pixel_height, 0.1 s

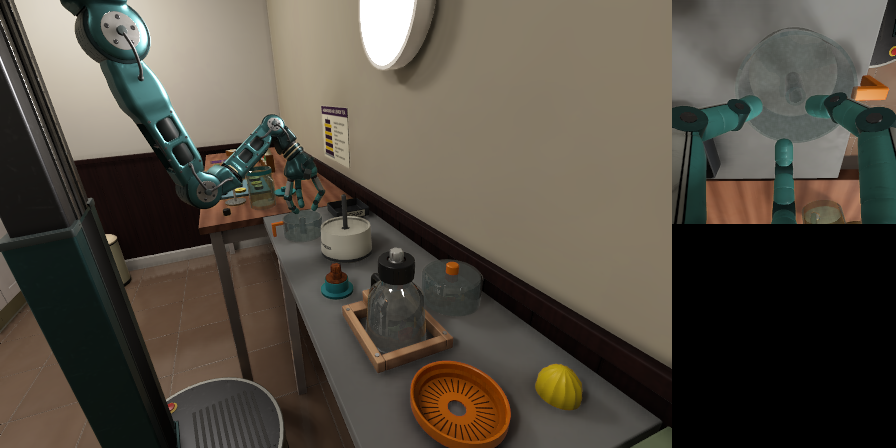R -118 326 938, 0 100 0, -98 0 19, 45, tips 0 -31 152, 26 15 152, -27 15 152. Base. Camera 413, -2 38 92, 100 6 0

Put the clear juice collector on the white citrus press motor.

R303206086500500501499t500500500i500500500m500500500
